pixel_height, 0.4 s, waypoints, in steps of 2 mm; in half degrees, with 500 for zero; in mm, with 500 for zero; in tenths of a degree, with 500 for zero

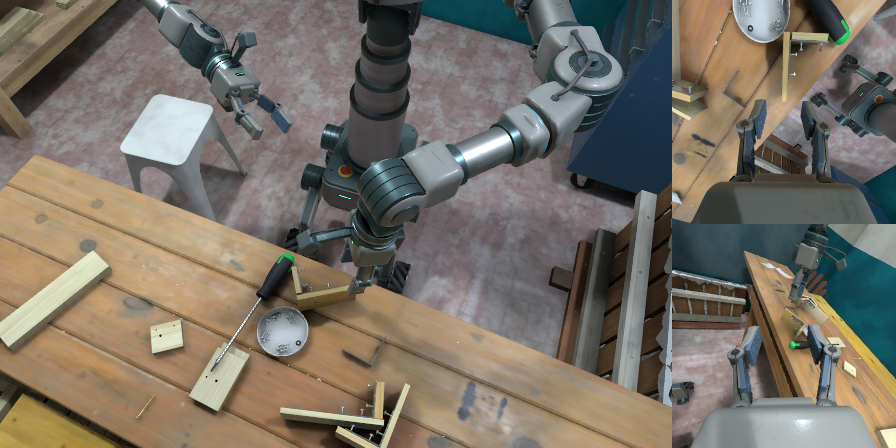R -104 644 584, 63 17 -76, -64 -44 -63, 60. L 41 701 331, -17 99 -3, -21 -1 98, 45. Base. Camera 1574, 2 86 51, 100 -2 0

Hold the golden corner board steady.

R293165443510540460500 L351277425499499500500 B500500500
